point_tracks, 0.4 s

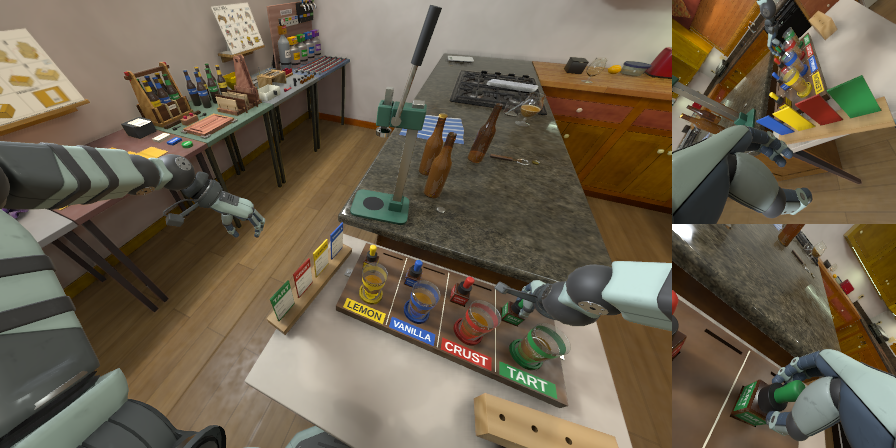R 442 197 586, 0 70 72, 69 -52 51, 22, tips 5 22 103, 20 57 105, 5 57 105, -9 35 47. L -224 22 614, 0 70 71, -99 9 -9, 37, tips 13 -15 104, 20 -64 105, 5 -64 105, -9 -34 55. Base. Camera 641, 0 -70 -71
0: (552.5, 278.5, 0.500)
1: (517.9, 311.8, 0.575)
2: (523.2, 299.5, 0.597)
3: (0.005, 0.022, 0.103)
4: (0.020, 0.057, 0.105)
5: (0.005, 0.057, 0.105)
6: (-0.009, 0.035, 0.047)
10: (231.0, 193.7, 0.529)
11: (233.5, 232.8, 0.611)
12: (256.9, 230.6, 0.617)
13: (0.013, -0.015, 0.104)
14: (0.020, -0.064, 0.105)
15: (0.005, -0.064, 0.105)
16: (-0.009, -0.034, 0.055)
base: (0.000, 0.000, 0.000)

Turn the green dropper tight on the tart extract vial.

0: (551.8, 278.1, 0.500)
1: (514.8, 311.8, 0.575)
2: (525.6, 299.3, 0.597)
3: (0.008, 0.015, 0.104)
4: (0.020, 0.063, 0.105)
5: (0.005, 0.063, 0.105)
6: (-0.009, 0.035, 0.048)
10: (230.7, 193.8, 0.529)
11: (233.3, 232.8, 0.611)
12: (256.8, 230.7, 0.617)
14: (0.019, -0.064, 0.106)
15: (0.005, -0.063, 0.105)
16: (-0.008, -0.034, 0.055)
